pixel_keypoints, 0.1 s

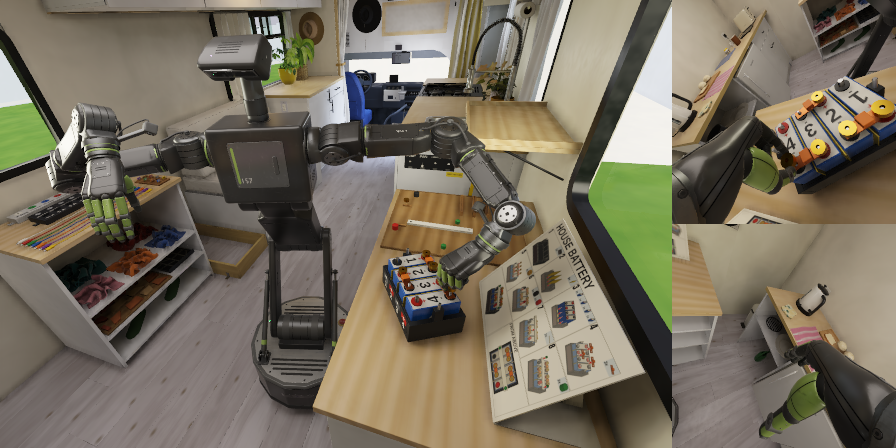R -455 -8 680, 6 83 56, 32 51 -79, 96, tips 15 -12 123, 21 106 124, 4 106 125, -13 107 122, -28 104 102. L 291 155 766, 6 83 56, 99 -14 10, 9, tips 14 -30 124, 15 -63 125, 6 -45 63, -10 -43 56, -22 -41 51. Base. Camera 726, -7 -83 -56

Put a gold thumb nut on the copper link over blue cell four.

R272419501302475501291514500t500500500 L621537503617591502610593503t501486496i502513495m500500500r500501500l501501500 B500500500
